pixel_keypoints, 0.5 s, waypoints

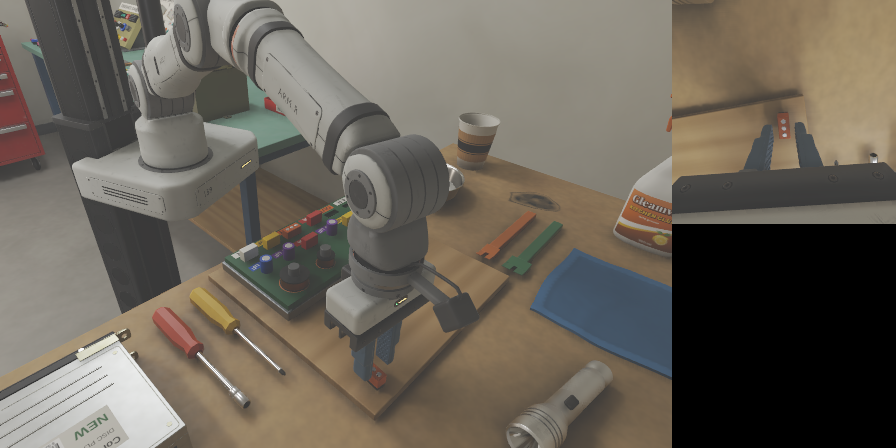R 43 152 484, -3 83 55, -76 34 -56, 25. Camera 443, 2 -83 -55

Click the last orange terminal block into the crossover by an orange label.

R545595519550697516522728517
